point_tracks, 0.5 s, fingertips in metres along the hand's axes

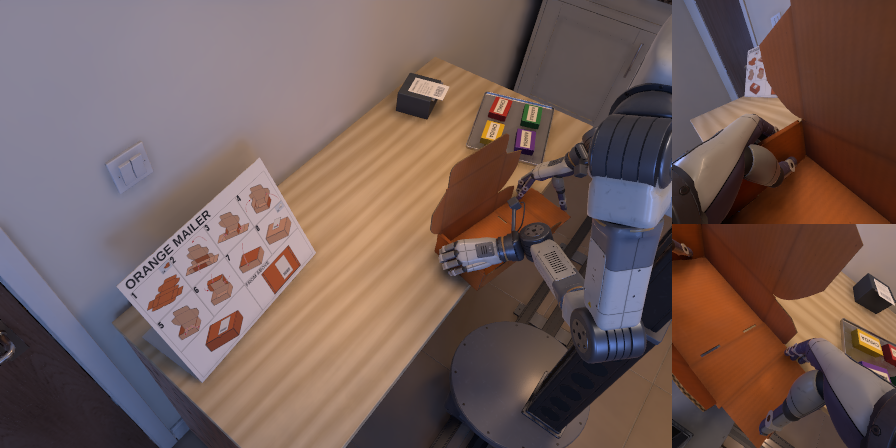R 563 -65 1419, 7 78 62, -84 -29 46, 96, tips 15 -13 123, 21 106 124, 5 106 125, -13 107 121, -28 104 102. L 283 79 1309, -43 26 87, 90 -1 44, 5, tips 20 -37 123, 21 -59 125, 4 -56 124, -12 -54 122, -29 -55 110. Base. Camera 1103, 0 -62 -78
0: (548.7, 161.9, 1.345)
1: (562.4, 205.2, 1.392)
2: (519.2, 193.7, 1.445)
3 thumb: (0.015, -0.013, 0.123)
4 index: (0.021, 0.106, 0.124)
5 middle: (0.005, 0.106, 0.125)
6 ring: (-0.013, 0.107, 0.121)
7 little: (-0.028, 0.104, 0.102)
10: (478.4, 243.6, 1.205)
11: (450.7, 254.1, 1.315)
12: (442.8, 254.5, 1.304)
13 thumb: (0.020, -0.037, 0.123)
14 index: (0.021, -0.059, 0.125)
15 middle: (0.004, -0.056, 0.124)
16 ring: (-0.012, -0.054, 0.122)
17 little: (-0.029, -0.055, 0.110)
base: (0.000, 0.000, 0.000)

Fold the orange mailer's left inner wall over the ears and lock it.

0: (548.4, 162.7, 1.348)
1: (565.4, 205.4, 1.388)
2: (522.6, 196.7, 1.446)
3 thumb: (0.015, -0.012, 0.123)
4 index: (0.021, 0.107, 0.124)
5 middle: (0.003, 0.086, 0.128)
6 ring: (-0.012, 0.107, 0.121)
10: (479.5, 247.3, 1.211)
11: (448.8, 255.6, 1.318)
12: (442.8, 256.0, 1.308)
13 thumb: (0.016, -0.045, 0.121)
14 index: (0.020, -0.051, 0.123)
17 little: (-0.027, -0.056, 0.110)
